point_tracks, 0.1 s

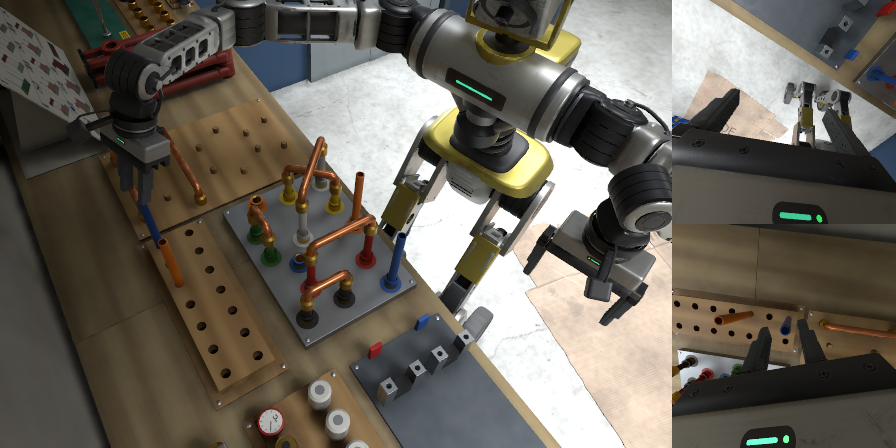R -339 -58 875, -23 76 61, -79 -51 34, 36. L 333 95 739, -4 59 80, -75 -55 37, 110. Base. Camera 1682, 4 -59 -81
0: (133.7, 127.5, 0.802)
1: (145.7, 197.2, 0.866)
2: (124.1, 181.1, 0.885)
10: (606.5, 242.1, 0.642)
11: (527.6, 263.0, 0.763)
12: (610.9, 317.4, 0.715)
base: (0.000, 0.000, 0.000)

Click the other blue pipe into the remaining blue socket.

0: (135.3, 130.8, 0.806)
1: (147.0, 199.9, 0.871)
2: (125.5, 183.8, 0.890)
10: (606.4, 242.2, 0.642)
11: (527.6, 263.0, 0.763)
12: (610.8, 317.4, 0.715)
